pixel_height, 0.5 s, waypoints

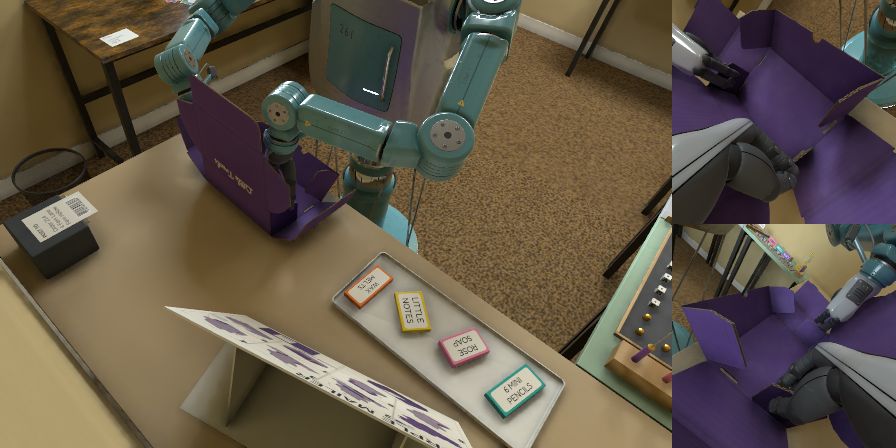R -212 744 825, -1 100 0, 71 0 -70, 0, tips 15 40 124, 21 53 125, 3 53 125. L -44 706 652, 33 81 -48, 66 -56 -50, 0, tips 14 -42 123, 22 -50 126, 4 -48 123. Base. Camera 790, 6 76 65, 100 -8 0

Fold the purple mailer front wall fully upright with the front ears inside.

R221157043501500500500t501511496i499494498m501492496 L287209065500501499500t501499499i500501500m499496502 B500500500
